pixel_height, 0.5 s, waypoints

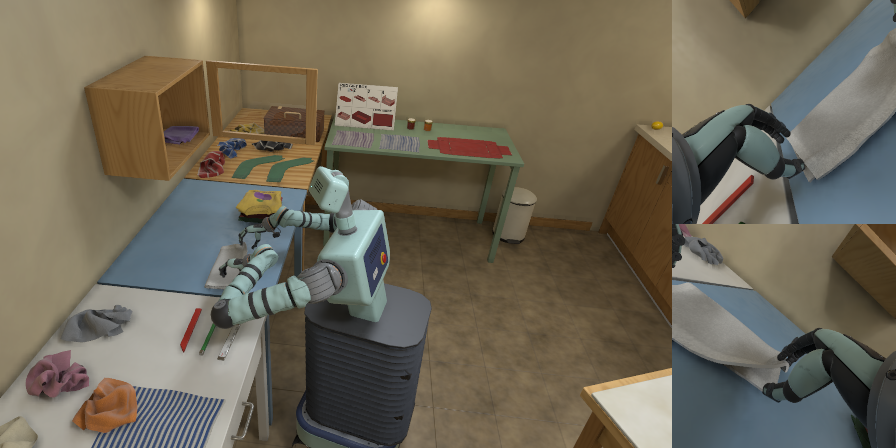R -319 1171 1654, -34 93 -12, -94 -33 9, 37, tips 13 15 104, 18 64 106, 4 64 105. L -349 1170 1440, -31 94 12, 94 32 -14, 36, tips 13 -15 104, 18 -63 105, 3 -64 105. Base. Camera 1227, 3 54 84, 100 -5 0

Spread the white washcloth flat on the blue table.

R247247039t500500500i499499499m501500500 L230275058500500500501t500500500i500500500m499500500 B500500500
